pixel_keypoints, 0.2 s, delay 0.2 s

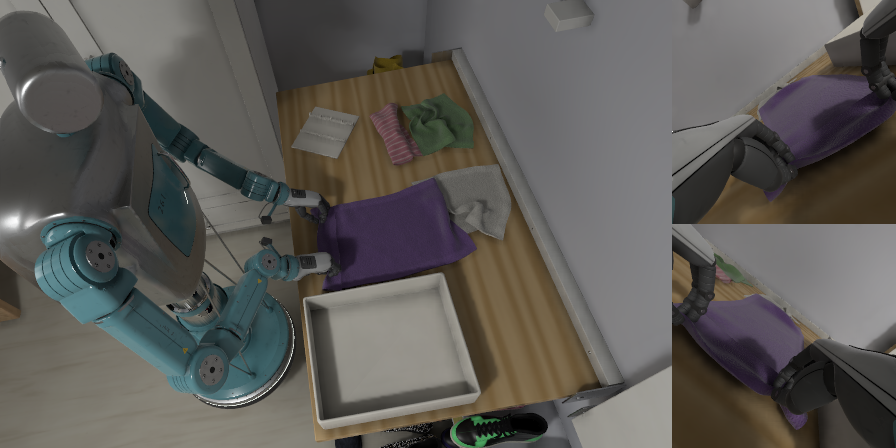R -26 129 1244, 28 38 88, 94 -30 -17, 0, tips 16 42 123, 21 57 125, 4 56 123. L -52 -14 1339, 32 57 75, -93 33 14, 2, tips 16 -40 123, 22 -57 125, 4 -57 124. Base. Camera 1915, -11 -54 -84

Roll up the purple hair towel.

R481538481489562483496559484t500510496i500491497m500499499 L470443482481483483486482485t500489496i499509497m500501499 B500500500
